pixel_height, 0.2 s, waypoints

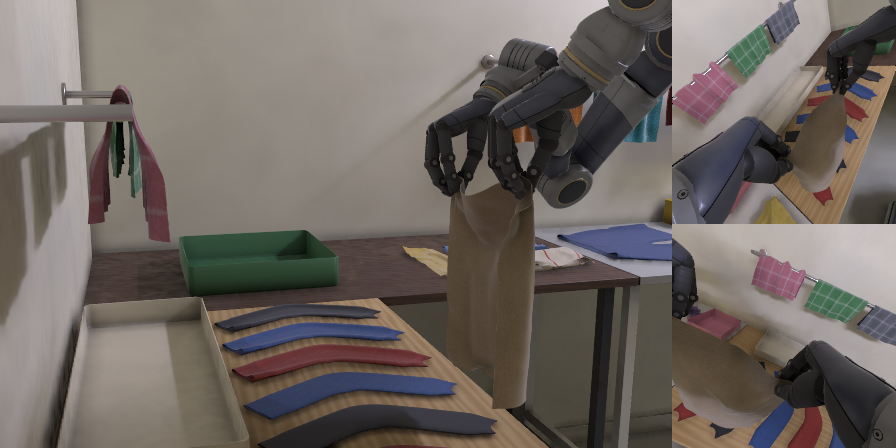R 167 144 1040, -9 94 -34, -95 -18 -26, 0, tips 14 40 125, 21 51 126, 4 49 126, -13 47 121, -28 49 110. L 214 116 851, 4 99 17, 95 1 -31, 0, tips 13 -41 125, 23 -50 125, 4 -49 126, -13 -47 122, -28 -49 109. Base. Camera 468, 0 19 98, 100 0 0

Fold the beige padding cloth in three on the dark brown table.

R453179330500500500500t502520492i499487495m500493497r500500500l500500500 L522183351499486505500t503480493i497511495m501507496r500500500l500500500 B500500500
